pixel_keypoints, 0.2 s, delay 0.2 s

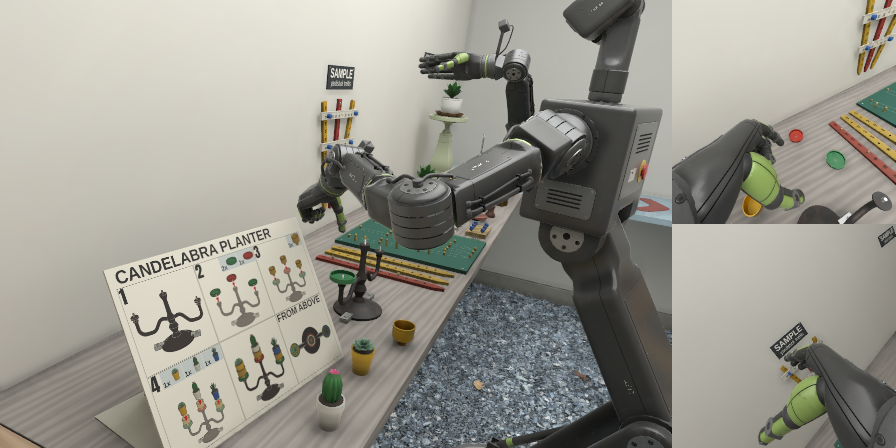R 259 -435 1410, -98 19 -11, -18 -43 88, 96, tips 15 -12 123, 21 106 124, 4 106 125, -13 107 122, -28 104 102. L -23 -3 1198, 17 78 60, 82 23 -52, 48, tips 15 -3 124, 15 -90 125, 6 -43 74, -10 -40 66, -21 -39 59. Base. Camera 545, 9 -95 -29

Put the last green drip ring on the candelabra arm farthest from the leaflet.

R634252501601267501586257501 L478458592500527564486512583t500500500i500500500m500499499r500500500l500500500 B500500500
